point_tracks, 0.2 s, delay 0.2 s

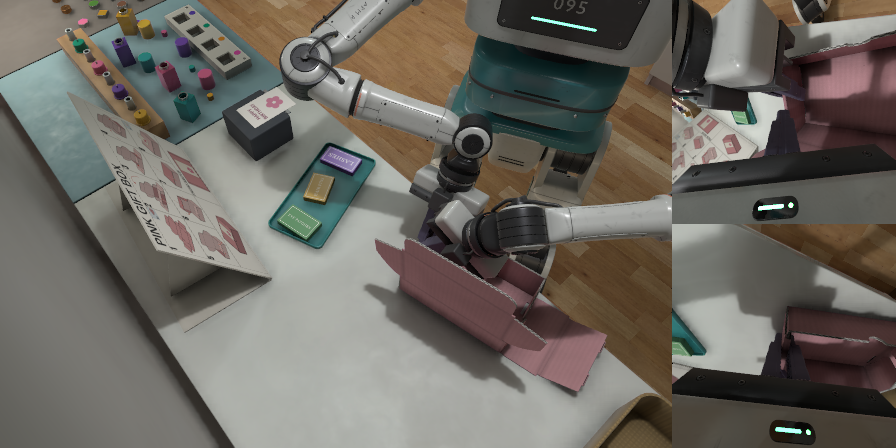R 171 58 1009, -22 79 58, 79 49 -37, 9. L 151 50 952, -41 17 90, 67 72 17, 0. Base. Camera 910, -5 -55 -84
0: (443.8, 202.7, 0.940)
1: (416.6, 248.8, 1.015)
2: (429.4, 256.5, 1.004)
10: (458.3, 241.3, 0.844)
11: (420.9, 254.0, 0.954)
12: (413.9, 246.2, 0.950)
base: (0.000, 0.000, 0.000)

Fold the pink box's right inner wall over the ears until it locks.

0: (443.1, 204.5, 0.944)
1: (416.5, 250.3, 1.019)
2: (428.9, 257.7, 1.008)
10: (456.6, 248.0, 0.859)
11: (421.8, 260.9, 0.969)
12: (414.7, 253.4, 0.967)
